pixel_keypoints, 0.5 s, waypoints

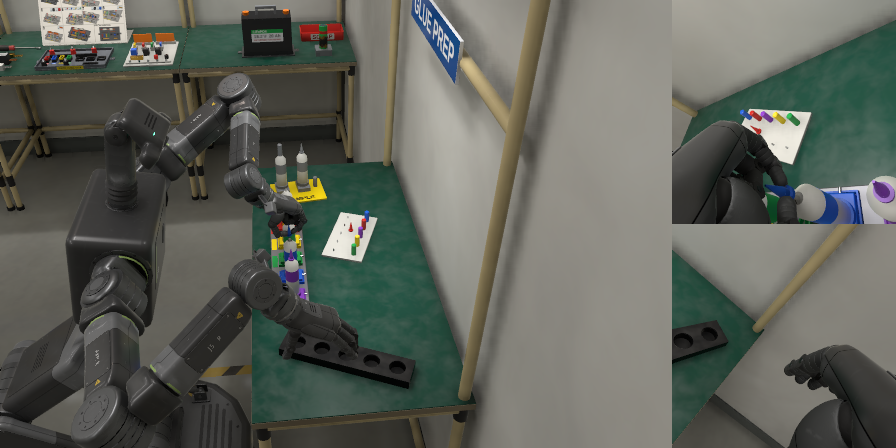R -32 233 1154, 0 80 60, 98 -12 16, 96, tips 15 -12 123, 21 106 124, 4 106 125, -13 107 122, -28 104 102. L -122 29 1620, 0 80 60, -85 32 -42, 3, tips 18 -34 106, 18 -58 108, 6 -45 63, -10 -42 56, -22 -42 51. Base. Camera 1898, 0 -80 -60

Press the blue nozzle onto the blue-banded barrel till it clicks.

R481615500 L451461503451519504455517501t501494497i501506497m500500500r500500500l500500500 B500500500
